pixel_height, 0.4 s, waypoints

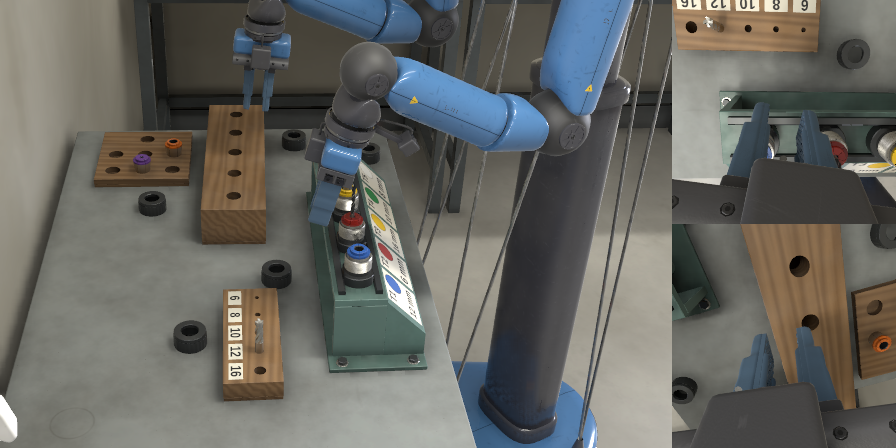R -112 750 1545, -10 99 -4, -99 -10 -2, 22. L 6 731 1164, -25 97 2, 7 -1 100, 25. Base. Camera 947, 2 54 84, 100 -4 0

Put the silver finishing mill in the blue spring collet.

R256100197 L269299125499482501500 B500500500
